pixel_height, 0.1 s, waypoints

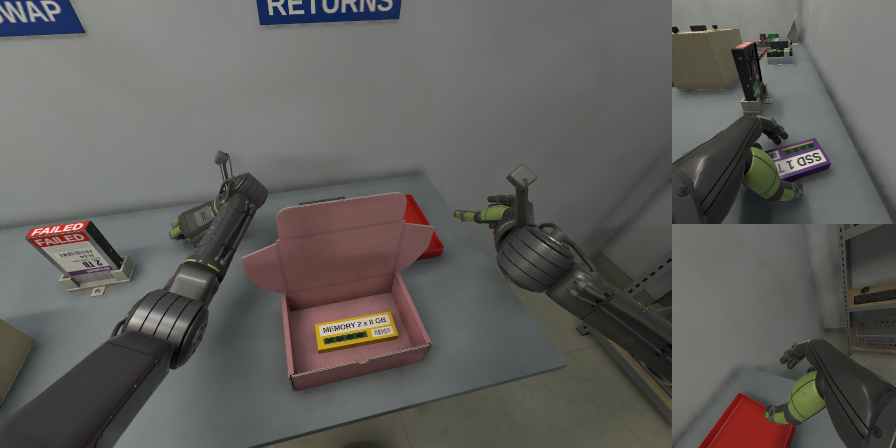R 279 379 432, -32 53 78, 92 0 38, 67, tips 15 6 125, 24 88 125, 6 88 125, -10 40 66, -21 39 59. L -346 519 521, -36 82 45, 84 7 54, 68, tips 15 -5 124, 24 -89 125, 7 -88 125, -10 -41 66, -22 -39 59. Base. Head -3 44. Camera 543, 0 70 72, 100 0 0

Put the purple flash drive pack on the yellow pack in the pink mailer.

R477208164500499500501t500500500i500500500m500500500r500500501l501500500 L198228014500500500501t500500500i500500500m500500500l500500500 B501501500 E504500
